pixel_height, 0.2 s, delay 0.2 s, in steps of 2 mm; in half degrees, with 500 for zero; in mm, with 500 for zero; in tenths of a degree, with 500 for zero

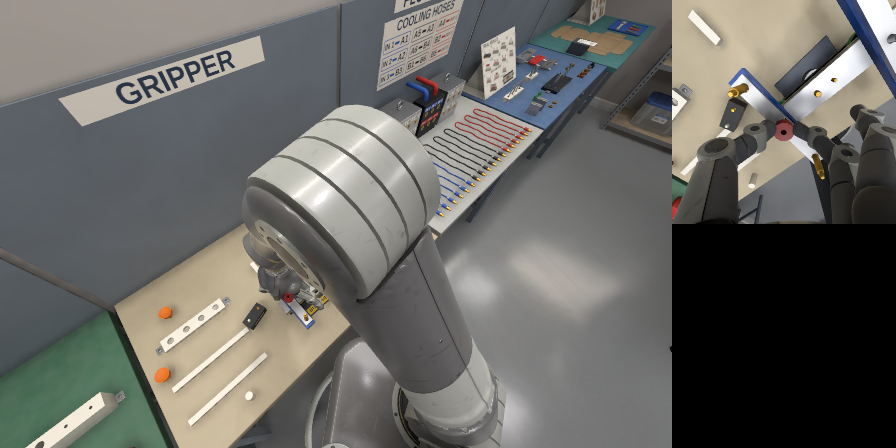R -138 741 297, -1 100 1, 100 1 -4, 21, tips 0 -23 175, 30 95 176, 0 21 178, -30 95 176. Base. Camera 1725, 0 80 59, 100 0 0

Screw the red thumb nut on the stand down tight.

R287294492499500499502t500498500i500500500m500501500r500499500 B500500500
